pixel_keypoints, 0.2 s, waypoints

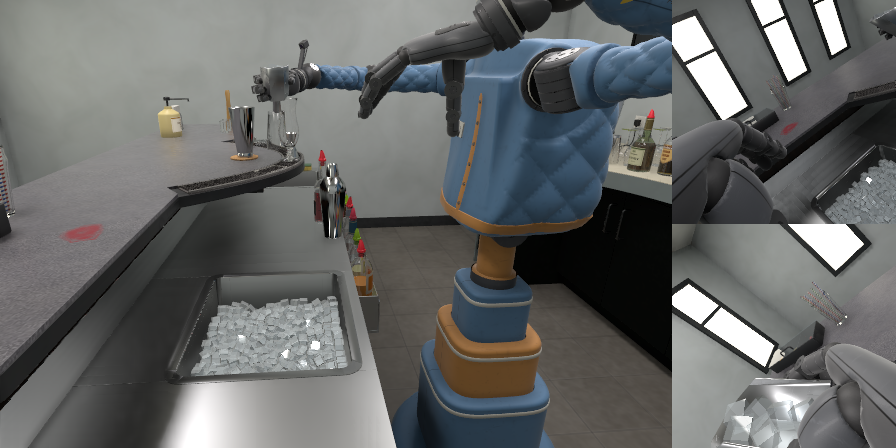R -146 -348 1026, 19 39 -90, -97 21 -12, 53, tips 13 13 123, 27 85 125, 6 81 125, -15 74 121. L 103 -149 571, -20 79 58, 95 31 -10, 96, tips 17 13 122, 29 -106 123, 6 -107 125, -18 -107 121. Camera 1360, -1 -94 -34

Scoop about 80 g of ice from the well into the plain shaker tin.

R436268527447271527424276532t505535492i498478497m500488498r500497499 L604196500
